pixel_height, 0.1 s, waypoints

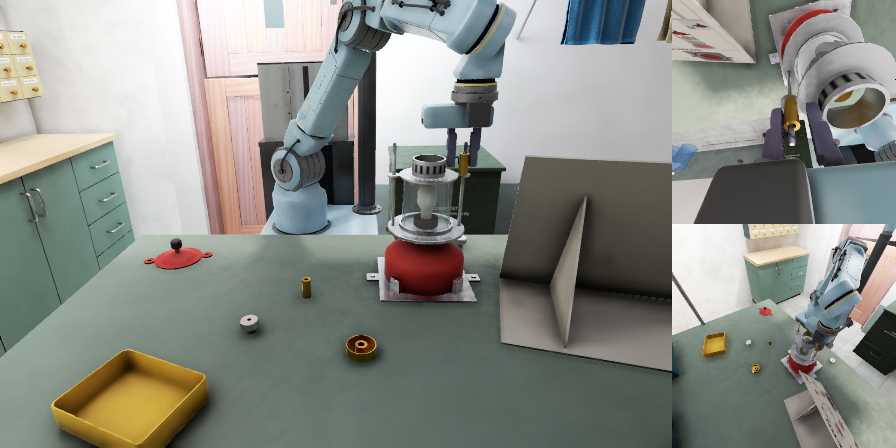R 212 180 693, 1 100 0, -100 1 6, 23. Base. Camera 405, -1 39 92, 100 3 0

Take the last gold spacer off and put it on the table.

R468158225500499500477 B500500500
